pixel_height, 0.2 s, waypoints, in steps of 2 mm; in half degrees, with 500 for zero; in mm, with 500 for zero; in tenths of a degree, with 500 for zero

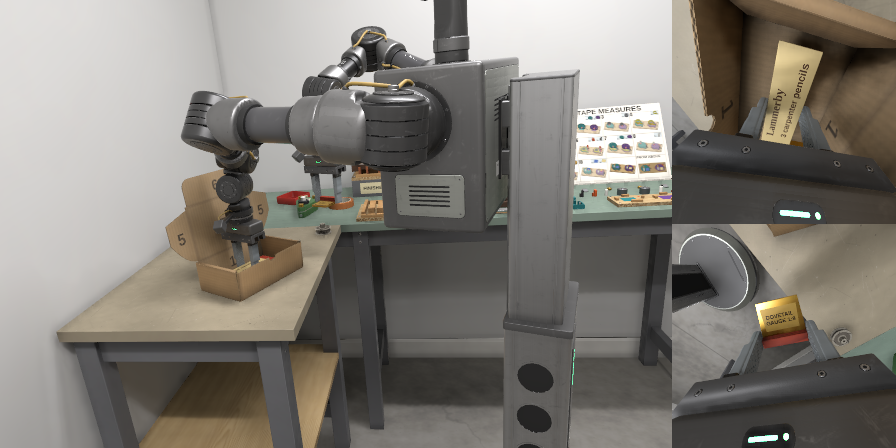R -54 324 1295, 0 100 0, -81 0 59, 59. L -270 442 1137, 0 100 -1, -81 1 59, 44. Base. Camera 1365, -3 30 95, 100 10 0

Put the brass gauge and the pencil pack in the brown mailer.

R327197521500501501494 L248272451501500501512 B500500500
